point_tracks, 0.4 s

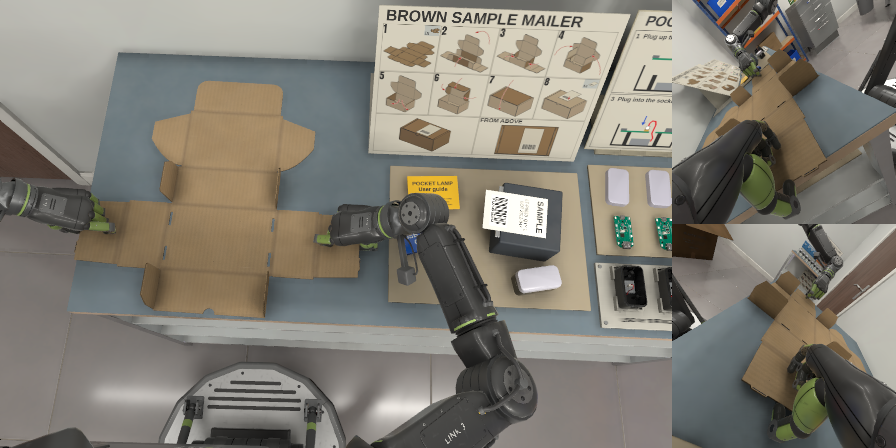R 18 44 1052, -11 29 95, -99 -10 -8, 30, tips 16 15 107, 16 78 107, 6 43 74, -10 40 66, -21 39 60. L -476 16 1062, 12 31 94, -99 -3 14, 30, tips 16 -15 107, 16 -78 108, 6 -43 74, -10 -40 66, -22 -39 60. Base. Camera 1014, 0 -31 -95
0: (352.5, 227.9, 0.938)
1: (356.8, 246.6, 1.054)
2: (331.3, 244.2, 1.050)
3: (0.016, 0.015, 0.107)
4: (0.016, 0.078, 0.107)
5: (0.006, 0.043, 0.074)
6: (-0.010, 0.040, 0.066)
7: (-0.021, 0.039, 0.060)
10: (57.2, 210.7, 0.949)
11: (82.3, 230.5, 1.066)
12: (106.1, 231.2, 1.059)
13: (0.016, -0.015, 0.107)
14: (0.016, -0.078, 0.108)
15: (0.006, -0.043, 0.074)
16: (-0.010, -0.040, 0.066)
17: (-0.022, -0.039, 0.060)
base: (0.000, 0.000, 0.000)

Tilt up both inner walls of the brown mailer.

0: (350.5, 228.9, 0.940)
1: (354.3, 247.6, 1.056)
2: (329.7, 245.2, 1.052)
3: (0.016, 0.017, 0.106)
4: (0.016, 0.078, 0.108)
10: (56.0, 208.0, 0.935)
11: (81.3, 228.4, 1.052)
12: (104.8, 229.2, 1.046)
13: (0.016, -0.017, 0.106)
14: (0.016, -0.078, 0.107)
17: (-0.021, -0.039, 0.060)
